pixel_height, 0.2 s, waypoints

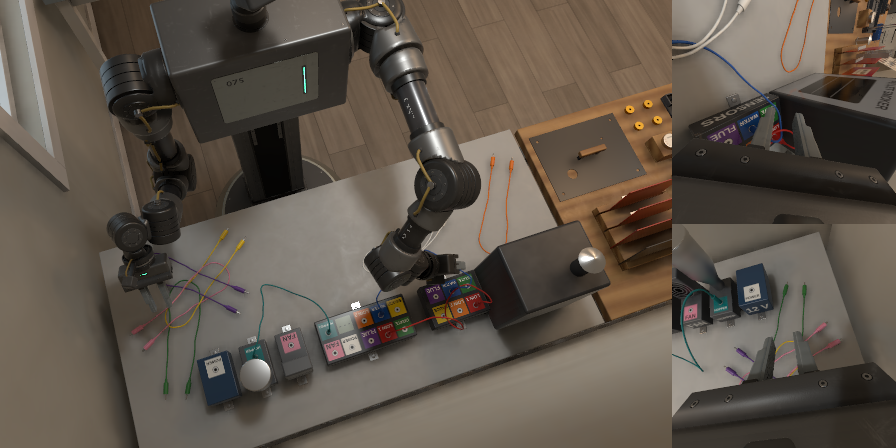R -389 1326 259, 21 76 -61, -95 0 -31, 26. L 333 1360 365, 70 69 18, 71 -69 -10, 26. Base. Camera 1489, 2 94 33, 100 -2 0

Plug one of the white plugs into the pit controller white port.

R160303162 L453256122474458494500 B500500500
